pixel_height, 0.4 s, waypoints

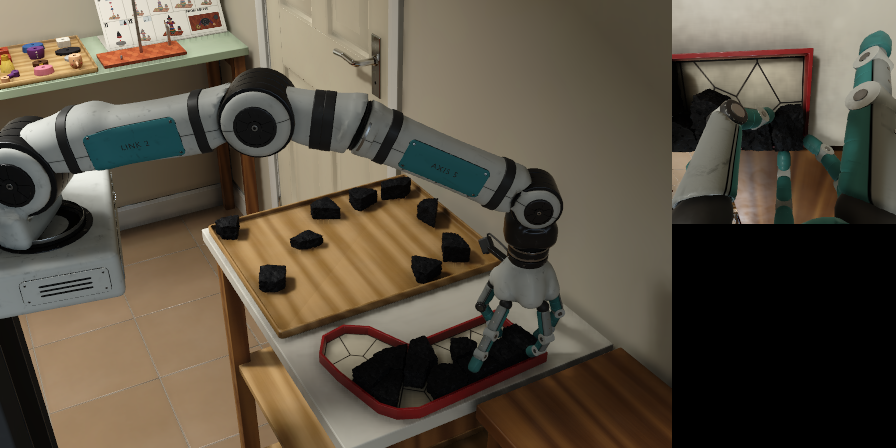R 267 808 960, 0 100 0, 89 0 -46, 51, tips 0 -32 147, 109 -36 133, 19 27 146, -20 28 146, -109 -36 133. Base. Camera 849, -2 52 85, 100 3 0

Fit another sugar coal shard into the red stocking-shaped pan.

R517336038500500500496t500502499i500500500m498498500r501499500l500500500 B500500500
